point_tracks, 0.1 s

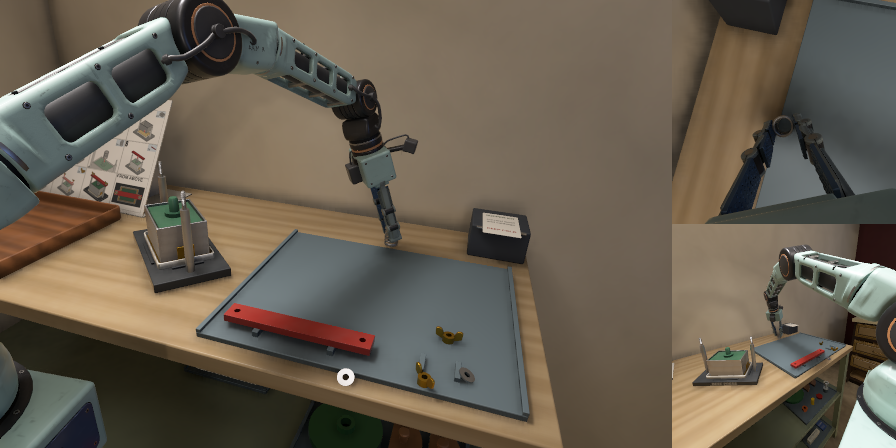R 116 8 926, 29 84 45, 22 40 -89, 30. Base. Camera 440, 5 -91 -40
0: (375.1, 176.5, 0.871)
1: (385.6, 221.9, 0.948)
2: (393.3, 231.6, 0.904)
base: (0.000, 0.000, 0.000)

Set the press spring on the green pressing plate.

0: (354.9, 163.4, 0.857)
1: (367.3, 211.2, 0.931)
2: (373.9, 219.7, 0.890)
